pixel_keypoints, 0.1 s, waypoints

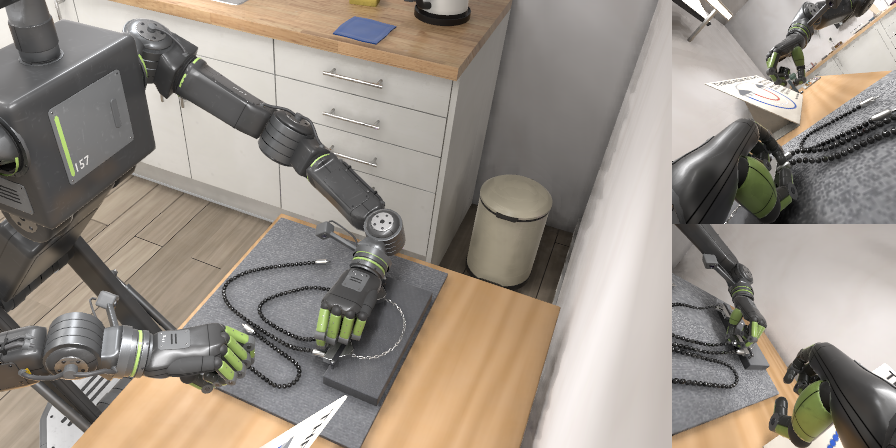R -139 214 882, 50 66 56, 83 -55 -10, 9, tips 17 29 106, 18 64 108, 6 43 74, -10 40 66, -21 39 60. L -16 202 1018, -26 95 16, 34 -6 94, 0, tips 19 -35 106, 19 -54 108, 7 -45 63, -10 -43 56, -22 -42 51. Base. Camera 830, 2 -77 -64

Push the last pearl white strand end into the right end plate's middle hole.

R346653500391735501411716500t500500500i500501499m500500500r500500501l500500500 L512580502496681502492686502t501486493i504517486m500501500r500500499l501501500 B500500500
